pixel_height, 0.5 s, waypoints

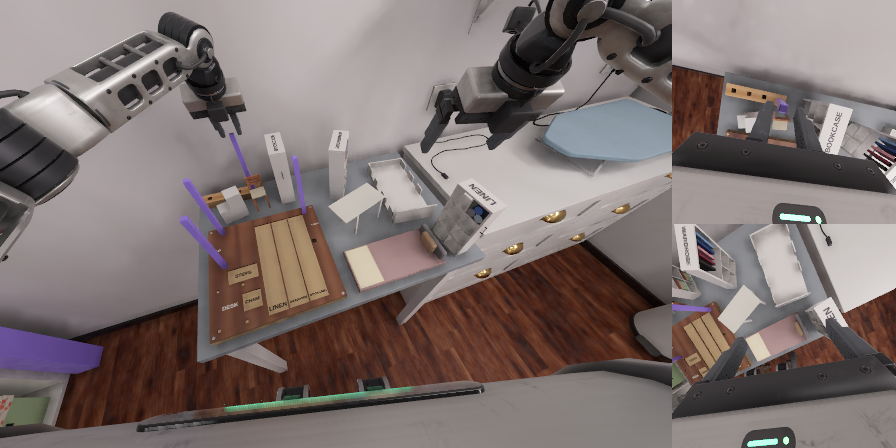R 214 224 343, -3 94 34, 100 0 9, 110. L -267 309 528, -12 93 34, 94 0 33, 29. Base. Head -5 53. Camera 541, 0 80 60, 100 0 0

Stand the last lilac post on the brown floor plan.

R460142317 L236145180500500500500 B500500500 E501500
